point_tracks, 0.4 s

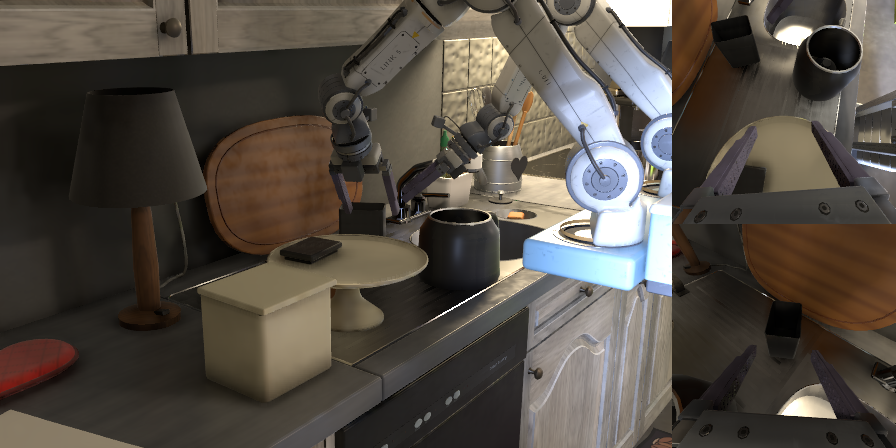R 160 -70 1659, -75 62 23, 10 -24 97, 80. L 65 -31 1366, 24 70 67, 93 3 -36, 80. Camera 521, -1 -96 -27
0: (448.9, 157.5, 1.632)
1: (406.5, 196.2, 1.611)
2: (406.6, 187.5, 1.708)
10: (355.8, 156.2, 1.286)
11: (396.0, 206.7, 1.348)
12: (344.7, 205.4, 1.384)

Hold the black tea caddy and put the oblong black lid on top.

0: (439.7, 167.8, 1.631)
1: (395.9, 206.3, 1.618)
2: (398.8, 195.5, 1.713)
10: (293.4, 176.9, 1.218)
11: (344.9, 220.9, 1.284)
12: (296.5, 214.7, 1.333)
